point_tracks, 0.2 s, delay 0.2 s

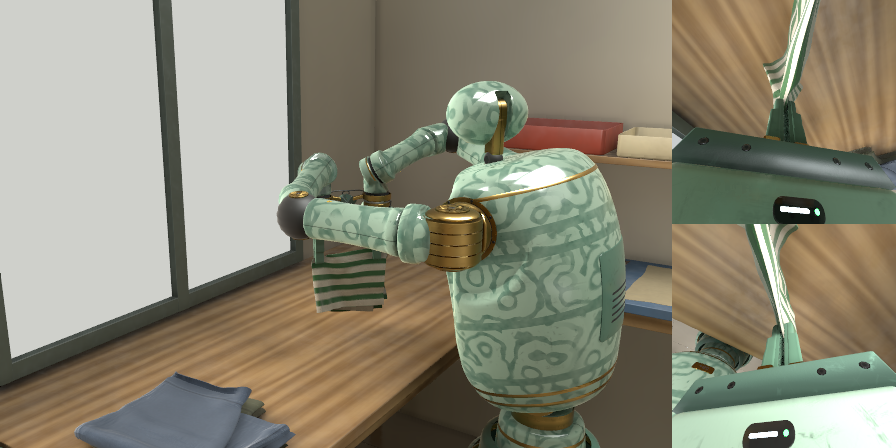R 98 73 1751, 0 97 25, -23 -24 94, 4. L -41 81 1719, 1 97 25, 23 24 -94, 4. Base. Camera 685, -1 -97 -25
0: (375.7, 204.8, 1.721)
1: (376.4, 253.9, 1.740)
2: (373.6, 251.3, 1.762)
10: (317.1, 208.0, 1.689)
11: (318.9, 257.9, 1.708)
12: (316.8, 255.1, 1.730)
base: (0.000, 0.000, 0.000)

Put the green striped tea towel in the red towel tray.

0: (375.9, 200.5, 1.718)
1: (377.0, 249.7, 1.737)
2: (374.2, 247.0, 1.759)
10: (317.6, 203.4, 1.686)
11: (319.3, 253.3, 1.705)
12: (317.5, 251.1, 1.724)
